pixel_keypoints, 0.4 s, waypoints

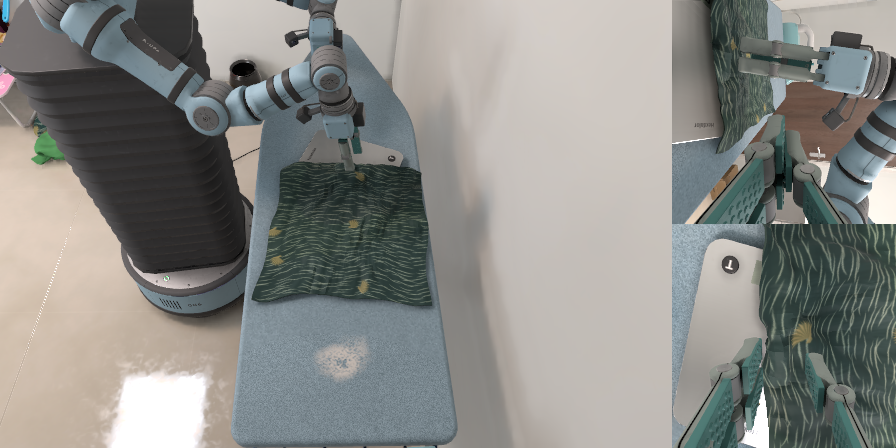R 30 -147 1045, 18 54 82, -11 84 -53, 35. L -32 -309 1073, 0 93 -38, -4 -38 -92, 0. Camera 1735, 1 -57 -82

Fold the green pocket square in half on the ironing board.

R509346519516393515514418519 L485225500
